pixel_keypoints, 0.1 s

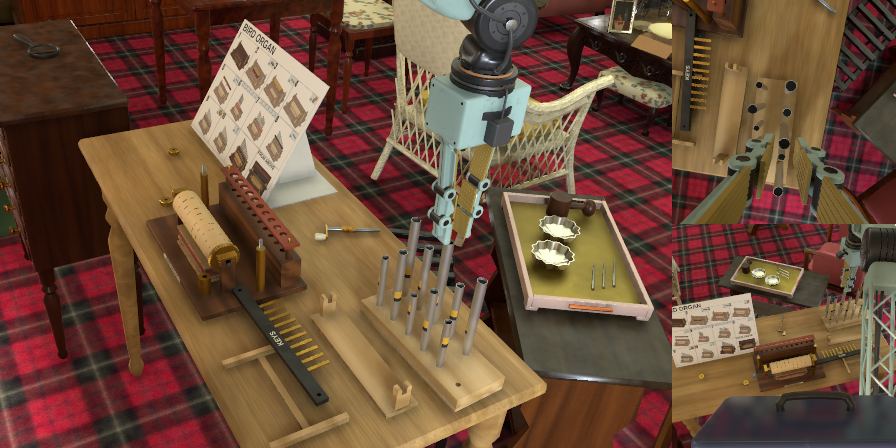R 184 -1 1128, -7 82 57, 85 -25 46, 28. Camera 1648, 7 -82 -57

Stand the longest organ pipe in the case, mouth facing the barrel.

R628400502603505502627493502
